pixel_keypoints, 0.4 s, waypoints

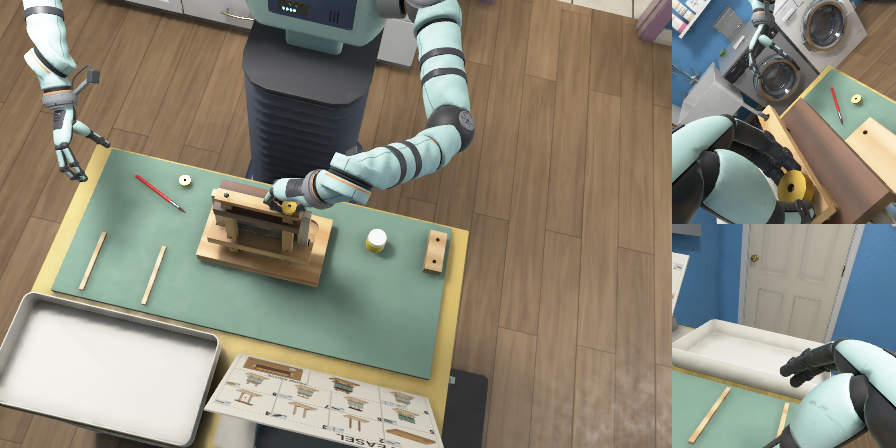R -490 -129 1206, 46 62 64, -34 79 -52, 79, tips 13 -7 104, 20 85 105, 5 85 105. L -85 -32 1092, -9 40 91, 98 21 0, 21, tips 13 -22 104, 20 -56 105, 5 -55 105. Base. Camera 1312, 9 -40 -91

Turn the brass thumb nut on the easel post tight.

R213339500271376501244433499t500500500i500500500m500501500 L453426499458479497447466502t500488497i499507498m500507498 B500500500
